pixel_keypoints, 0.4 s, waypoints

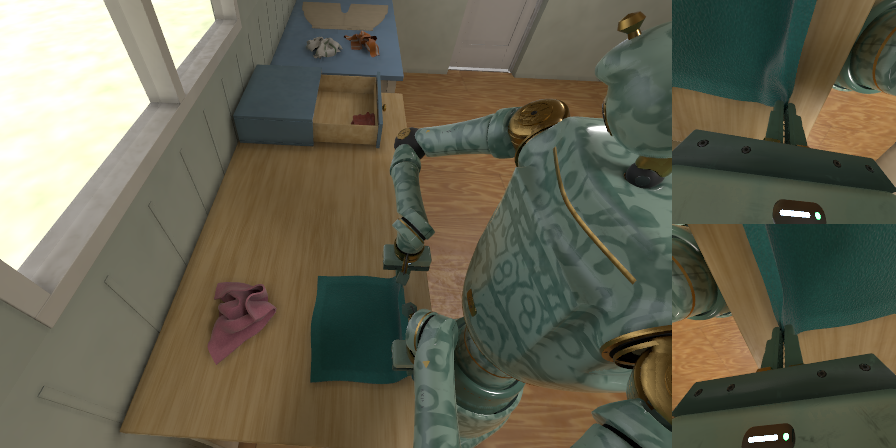R 175 145 868, 3 65 76, -100 -3 6, 5. L 172 325 720, 3 64 77, 100 1 -4, 4. Base. Camera 813, 2 -63 -77

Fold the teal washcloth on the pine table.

R539517452545560454538560456 L546672434554702440545702442 B500500500
